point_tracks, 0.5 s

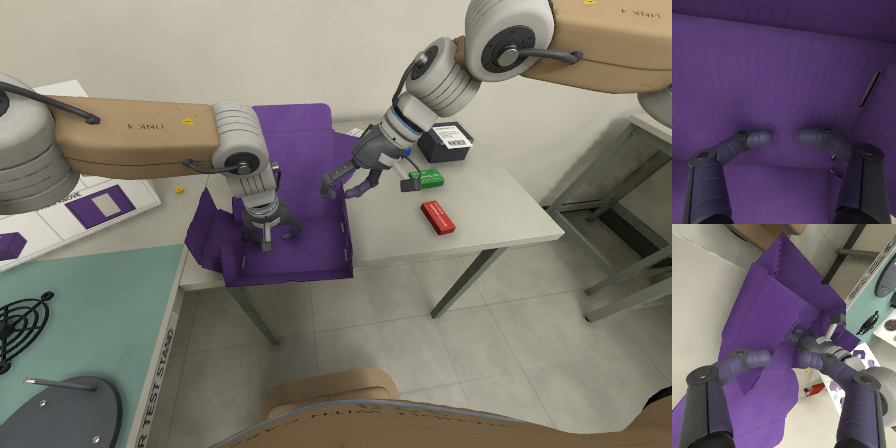R 3 -48 450, -55 55 63, -69 13 -71, 28, tips 0 -22 130, 0 23 131. L -141 40 582, -3 50 86, -97 18 -14, 23, tips 0 21 126, 0 -19 127. Base. Head -9 50. Camera 1273, 0 -63 -77
0: (379.8, 148.4, 0.374)
1: (345.5, 196.2, 0.467)
2: (327.5, 197.5, 0.432)
3: (0.000, -0.022, 0.130)
4: (0.000, 0.023, 0.131)
10: (265.2, 212.3, 0.479)
11: (266.7, 241.2, 0.579)
12: (285.0, 237.8, 0.585)
13: (0.000, 0.021, 0.126)
14: (0.000, -0.019, 0.127)
base: (0.000, 0.000, 0.000)
head: (-0.150, 0.881)

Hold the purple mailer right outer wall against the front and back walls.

0: (432.1, 148.9, 0.373)
1: (381.2, 191.0, 0.466)
2: (377.1, 203.7, 0.428)
3: (0.000, -0.023, 0.130)
10: (265.9, 215.0, 0.485)
11: (266.4, 243.3, 0.585)
12: (286.5, 239.6, 0.592)
13: (0.000, 0.022, 0.129)
14: (0.000, -0.022, 0.130)
head: (-0.148, 0.880)
